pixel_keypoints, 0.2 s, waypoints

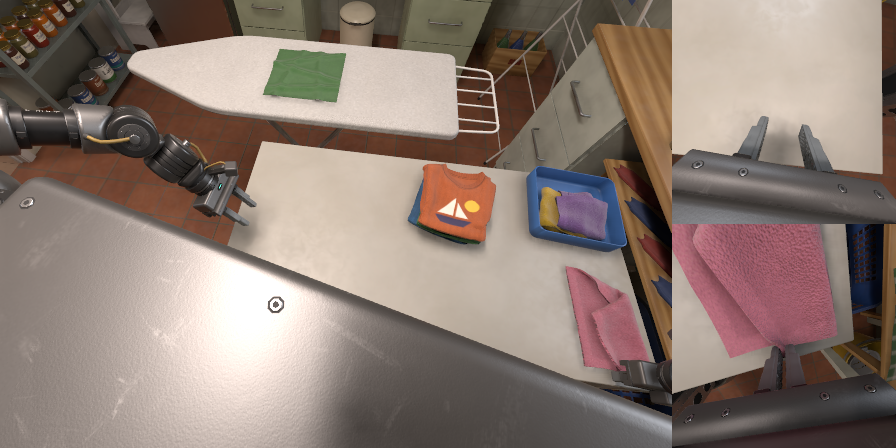R 641 344 648, 7 45 89, 98 16 -15, 7. L -223 -29 725, 49 48 73, -22 88 -43, 43. Base. Camera 1528, 0 -44 -90

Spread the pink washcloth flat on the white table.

R834730506777725504790729504 L372440499406498500415465500 B500500500
